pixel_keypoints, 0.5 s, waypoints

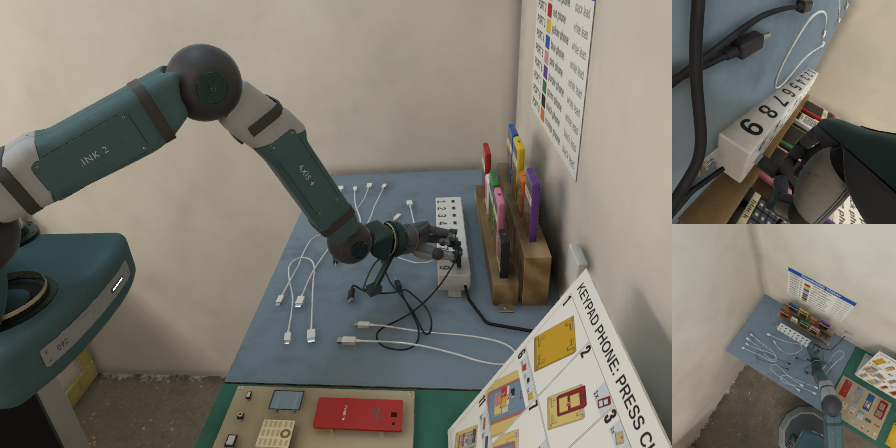R 240 52 1003, 96 28 -8, 20 -43 88, 0, tips 18 36 107, 19 53 109, 7 44 74. Base. Camera 606, -11 -88 -46

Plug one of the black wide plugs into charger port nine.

R565525506627556504626547509t503520488i504482487m500500497 B500500500
